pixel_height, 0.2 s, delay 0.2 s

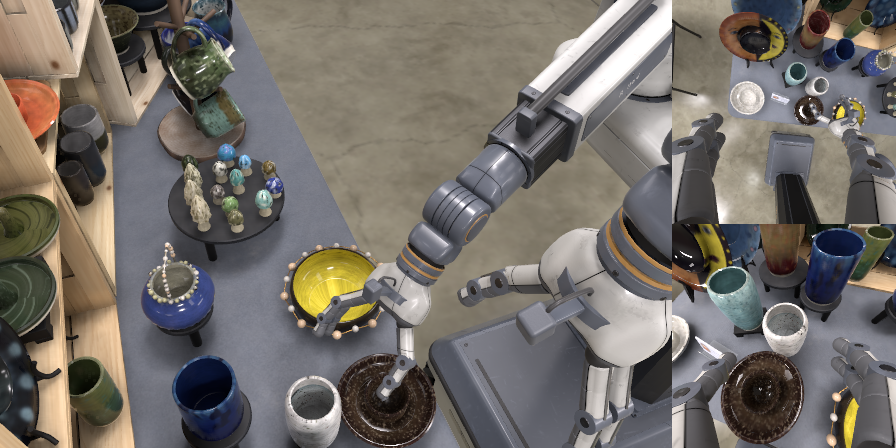R 30 747 381, -51 73 -44, -65 0 76, 106, tips 0 -62 145, 12 61 147, -12 61 147. L 153 441 215, -25 97 -1, -43 -10 90, 126, tips 0 75 145, 12 -74 147, -12 -74 147. Camera 904, 0 77 64, 100 -1 0

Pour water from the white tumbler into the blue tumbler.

R339376129500500500491t500508500i500495500m500495500 L522368463
